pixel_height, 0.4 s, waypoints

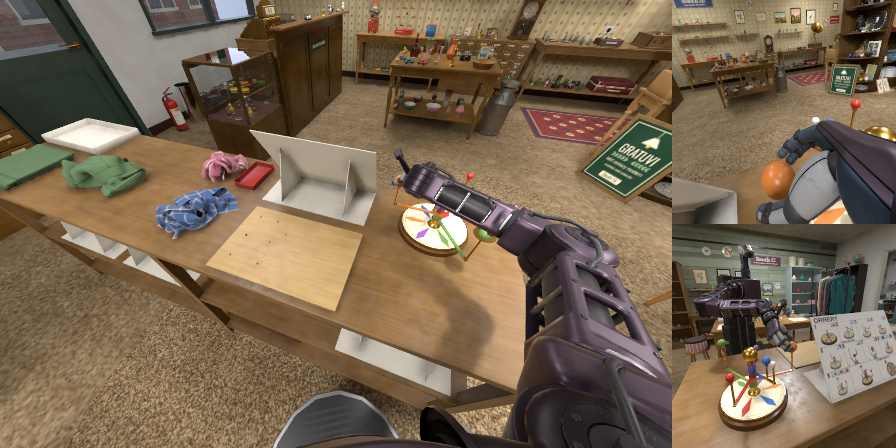R 199 410 566, -37 70 61, 85 0 52, 50, tips 12 8 104, 20 70 105, 6 71 105, -9 34 53, -18 33 48. Base. Head -10 47. Camera 590, 0 73 68, 100 0 0

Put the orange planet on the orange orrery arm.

R408178198499499500501t500499500i501501500m500501500r500500502l500500501 B500500500
